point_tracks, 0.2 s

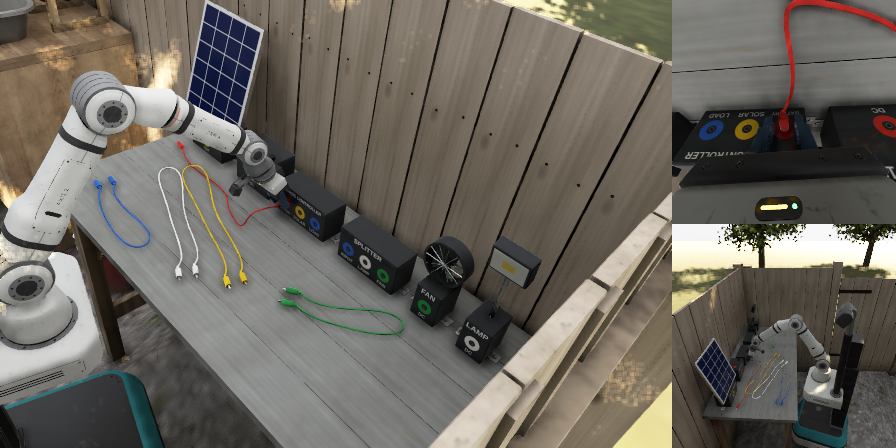R -154 -62 1487, 25 55 80, -70 -47 54, 30. Base. Camera 986, 11 -76 -65
0: (263.6, 173.5, 1.391)
1: (284.8, 204.6, 1.474)
2: (273.2, 196.6, 1.500)
base: (0.000, 0.000, 0.000)

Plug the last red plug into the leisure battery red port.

0: (262.2, 172.1, 1.386)
1: (283.6, 203.3, 1.469)
2: (272.0, 195.2, 1.495)
